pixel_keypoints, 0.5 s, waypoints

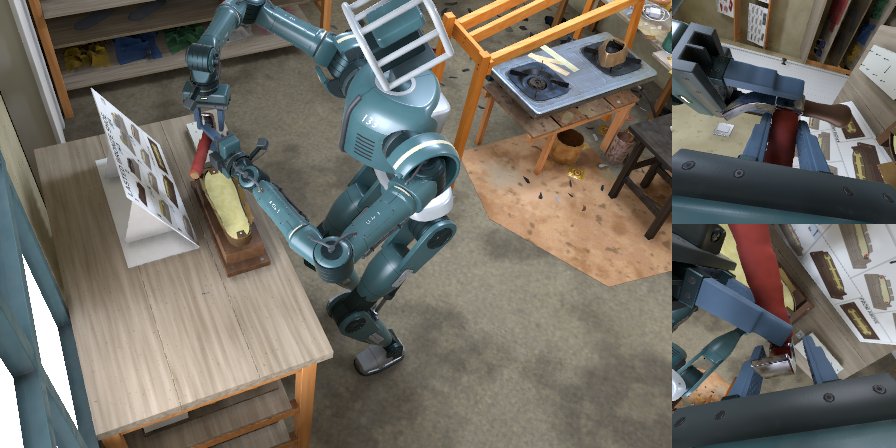R -326 -258 1770, -4 65 76, -99 -10 3, 46. L -330 -230 1750, -64 -60 48, -4 65 76, 31. Base. Camera 1476, 7 -64 -77

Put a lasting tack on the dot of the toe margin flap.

R368265474380325476364322476 L398404500372369493372360506 B500500500
